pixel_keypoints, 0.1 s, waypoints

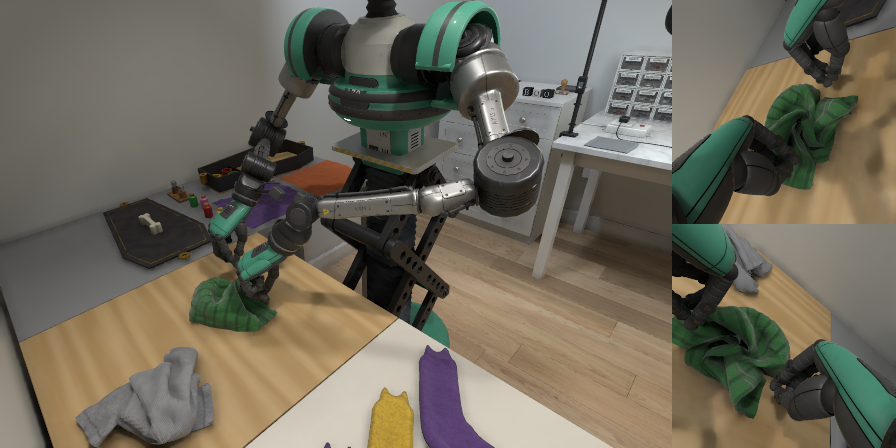R -237 83 905, 4 87 49, -76 35 -55, 0, tips 16 46 122, 25 52 126, 4 48 124, -10 41 61, -22 40 56. L -148 142 793, 5 87 50, 100 -4 -3, 0, tips 16 -49 121, 27 -54 126, 4 -44 120, -10 -41 61, -21 -40 55. Base. Camera 1330, -5 -87 -50

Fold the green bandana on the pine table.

R389485499403548500395554500t499500500i499498499m500502501r500500500l500500500 L418529501448601500407603502t495550505i500458501m496454509r498487548l502501530 B500500500
